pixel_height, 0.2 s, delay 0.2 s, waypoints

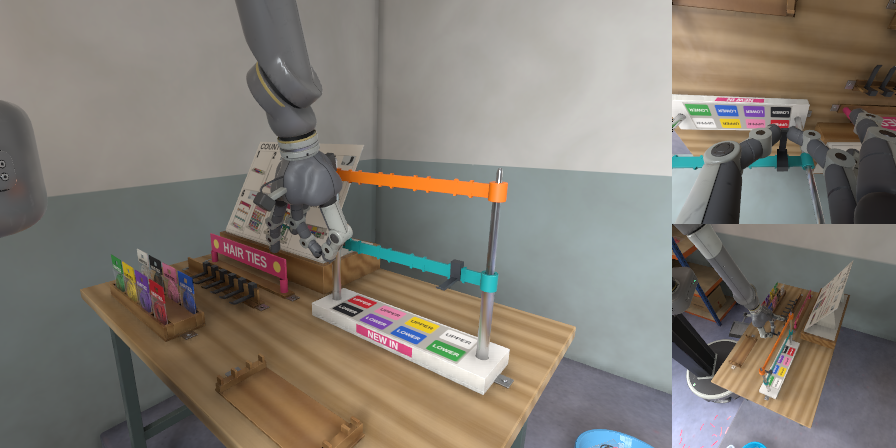R -28 206 624, 15 95 26, -75 -7 66, 5, tips 0 -15 176, 30 95 177, 0 13 178, -30 102 174. Base. Camera 375, 0 25 97, 100 1 0

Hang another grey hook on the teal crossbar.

R346248178499500500495t500506498i500500500m500490496r500506496 B500500500
